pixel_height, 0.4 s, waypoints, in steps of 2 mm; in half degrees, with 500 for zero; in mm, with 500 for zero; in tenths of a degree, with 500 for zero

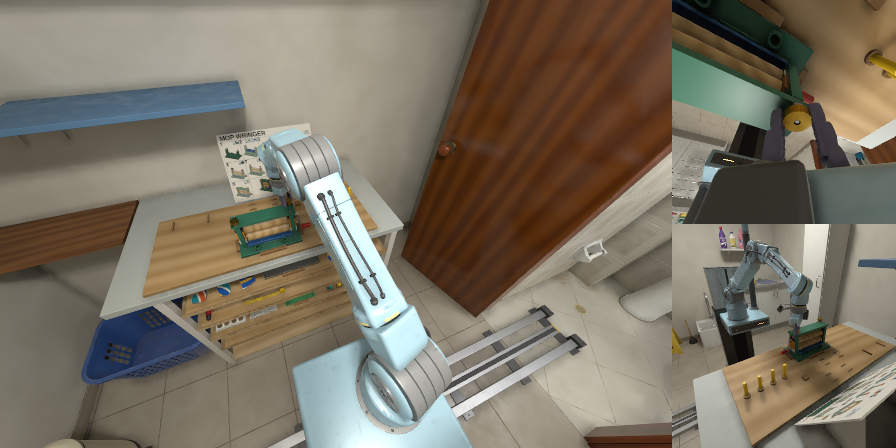R -186 532 627, 1 100 0, 48 0 88, 25. Base. Camera 1544, 0 72 70, 100 0 0

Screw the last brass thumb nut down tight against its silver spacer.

R283200506500610499490 B500500500
